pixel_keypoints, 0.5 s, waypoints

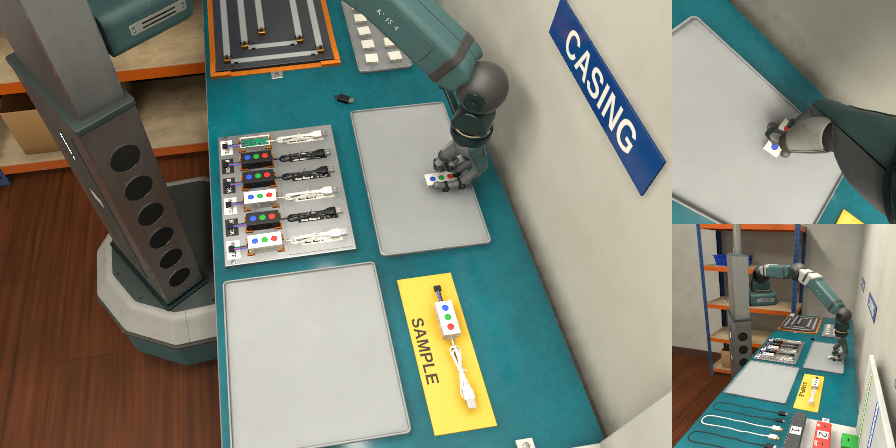R 179 -76 1060, -59 51 62, 80 26 54, 0, tips 43 60 111, 21 42 63, 5 44 117. Base. Camera 846, -1 -57 -82

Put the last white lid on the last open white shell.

R648373495594430495602435496t496503499i500500501m500502501 B500500500
